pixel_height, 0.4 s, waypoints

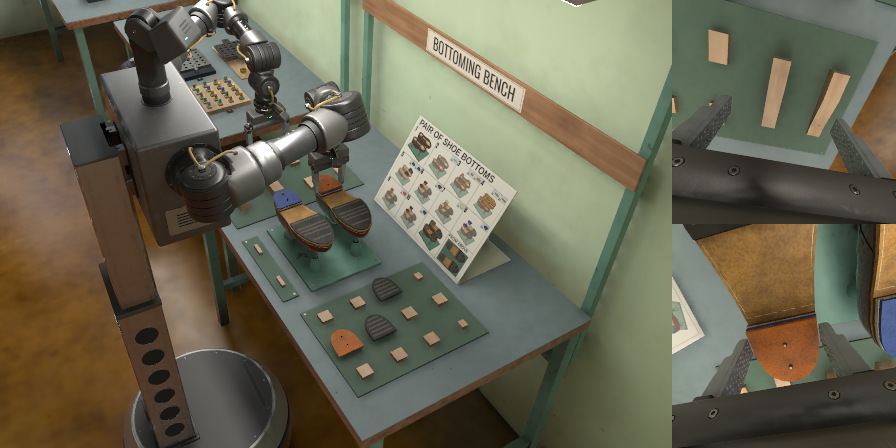R -20 1163 1516, 0 100 0, -87 0 -50, 73. L -206 1123 1665, 0 100 0, -87 0 -49, 108. Base. Camera 1315, 0 66 75, 100 0 0

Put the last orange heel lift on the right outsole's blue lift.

R328179164500500500508 L268142191 B500500500
